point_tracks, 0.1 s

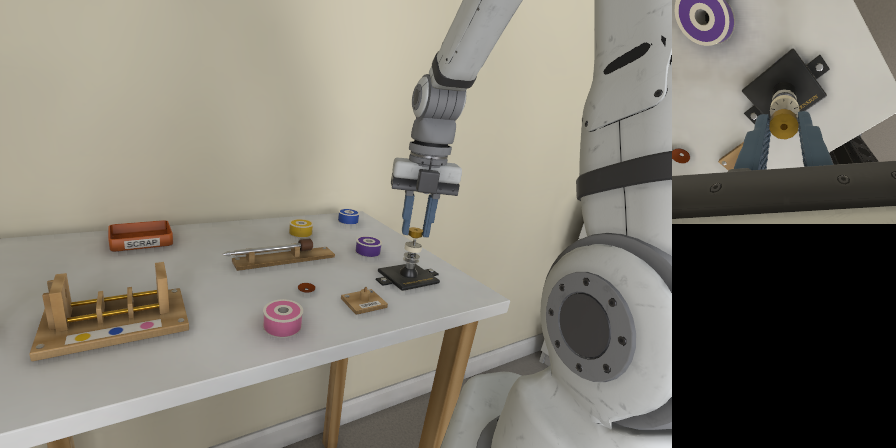R 146 8 679, -9 94 34, 99 11 -6, 26. Base. Camera 324, 9 -94 -34
0: (426.8, 161.8, 0.638)
1: (402.9, 226.0, 0.680)
2: (428.2, 228.9, 0.677)
base: (0.000, 0.000, 0.000)

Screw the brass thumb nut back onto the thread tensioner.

0: (426.4, 163.0, 0.639)
1: (409.5, 227.9, 0.680)
2: (420.8, 229.1, 0.679)
